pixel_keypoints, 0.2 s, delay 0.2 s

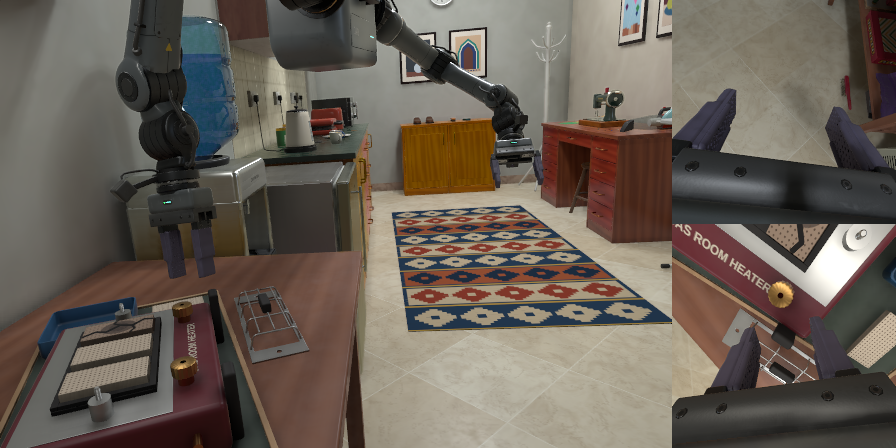R -226 70 740, 13 99 8, -87 8 48, 53. L 477 -115 1234, -5 84 -54, -98 6 18, 94. Base. Camera 378, -8 -96 -25

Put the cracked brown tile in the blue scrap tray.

R290471408311599410301583450 L674381500 B500500500
